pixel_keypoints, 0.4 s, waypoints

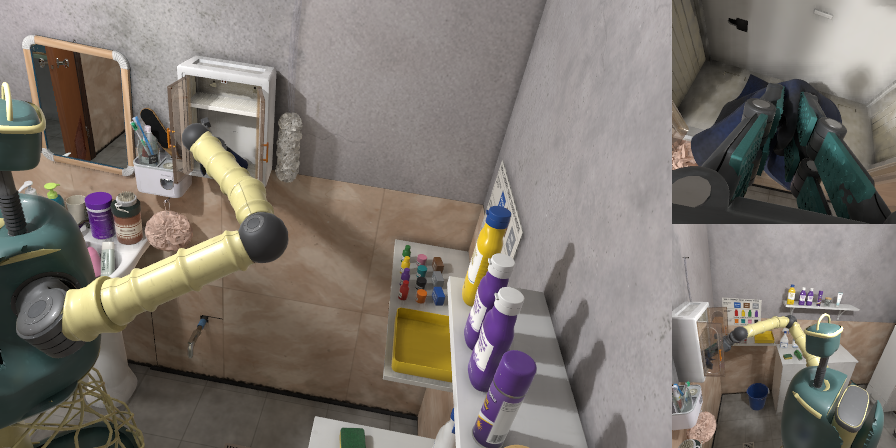R -387 -238 1750, 5 4 100, 98 17 -6, 13. Base. Camera 2110, 11 -83 -55

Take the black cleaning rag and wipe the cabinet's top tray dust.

R370391474377393475385395475 B500500500
